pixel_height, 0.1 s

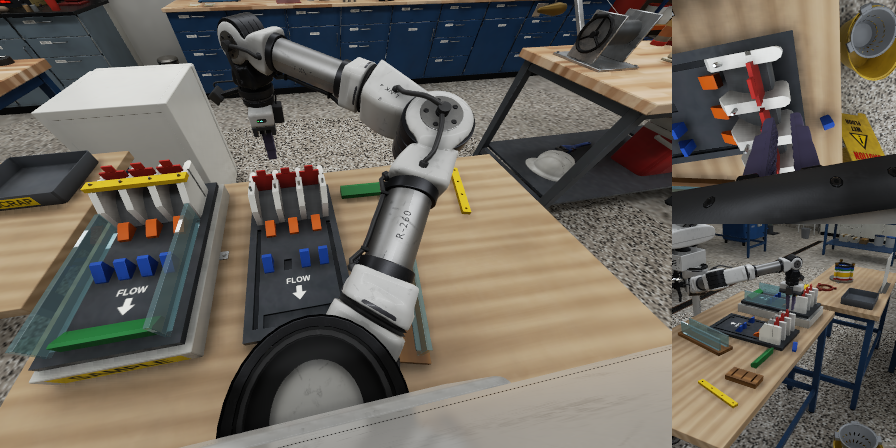R -163 330 497, -1 100 0, -23 0 97, 15. Base. Head -10 52. Camera 508, 0 78 62, 100 0 0

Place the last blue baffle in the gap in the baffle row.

R289142175500492500527 B500500500
